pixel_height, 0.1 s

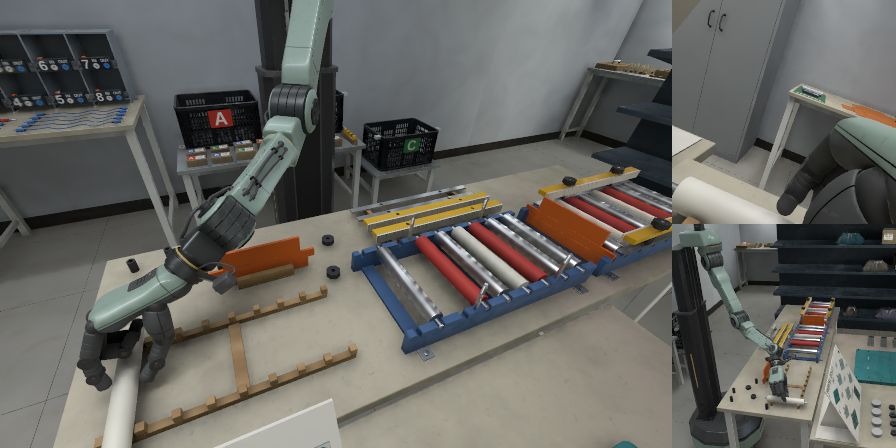R -298 444 225, -14 89 -43, -88 -31 -36, 18, tips 19 30 148, 20 82 150, 8 52 89, -13 49 79. Base. Camera 487, 1 59 81, 100 -2 0

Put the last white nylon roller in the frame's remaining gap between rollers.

R127376038500500500499t500500500i500500500m500500500r500500500 B500500500
